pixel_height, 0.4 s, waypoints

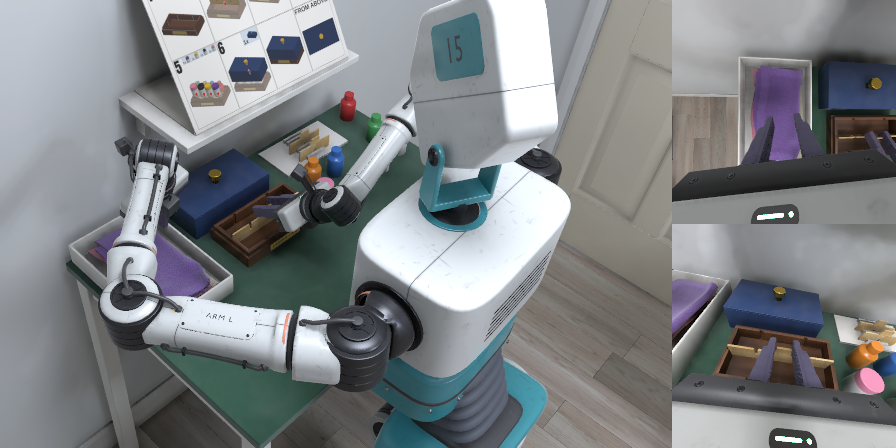R -67 1127 1180, -59 58 56, 67 -4 74, 29. L -275 1052 1019, -16 95 28, 56 -15 82, 37. Base. Camera 1194, 5 70 71, 100 -8 0

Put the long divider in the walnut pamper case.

R265207062500500500492 B500500500
